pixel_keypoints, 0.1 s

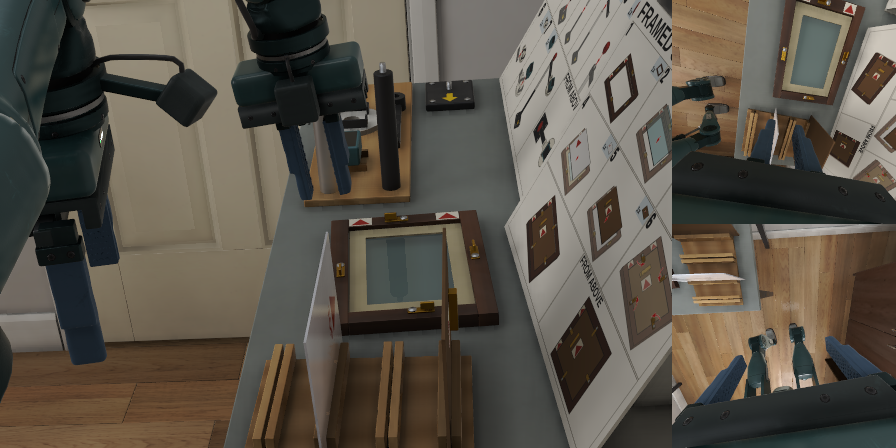R -157 44 718, 9 88 47, 11 46 -88, 110. L -11 -39 1015, 21 86 46, 98 -15 -16, 25. Base. Camera 1415, -9 -88 -47

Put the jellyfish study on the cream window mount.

R221346500 L463292454510477457460485456
